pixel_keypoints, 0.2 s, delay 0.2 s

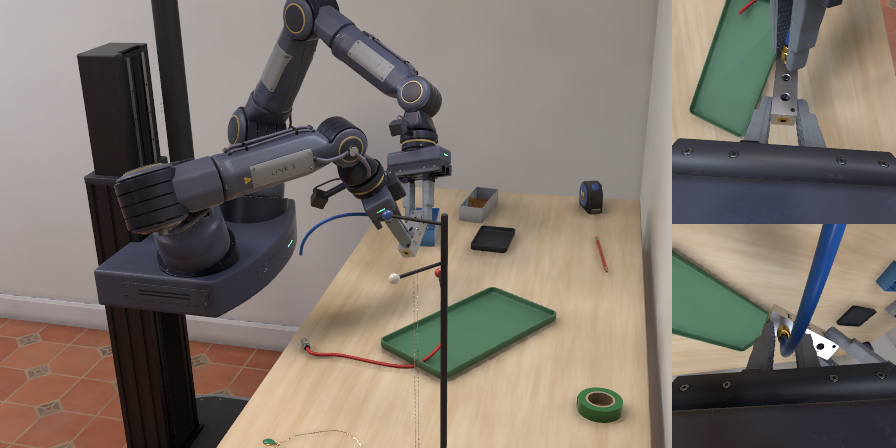R 115 17 1516, 48 66 57, -17 -57 80, 19. L 148 -14 1565, -3 98 -18, -81 9 58, 25. Camera 734, -4 -93 -37

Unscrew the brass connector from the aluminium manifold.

R533442501566525499564500502 L581391500576488495585486504
